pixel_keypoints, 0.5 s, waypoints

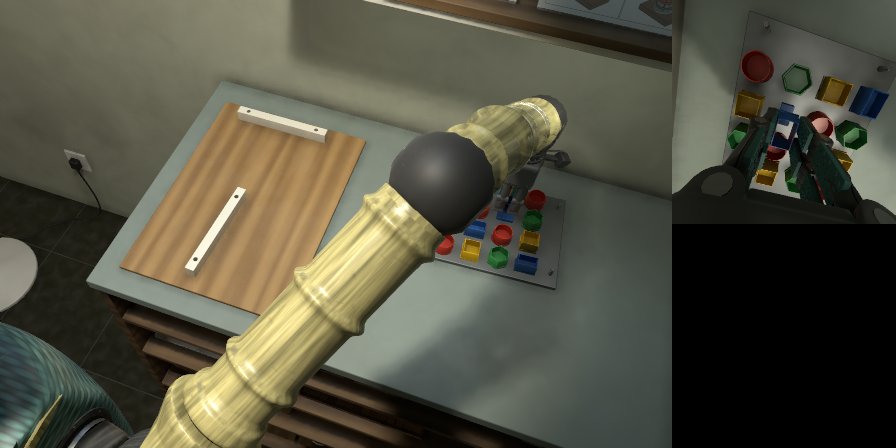R 353 -52 1278, -2 56 83, -28 79 -55, 27. Base. Camera 1091, 1 -57 -82

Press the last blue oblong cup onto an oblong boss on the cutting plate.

R688407500675452499672474502 B500500500
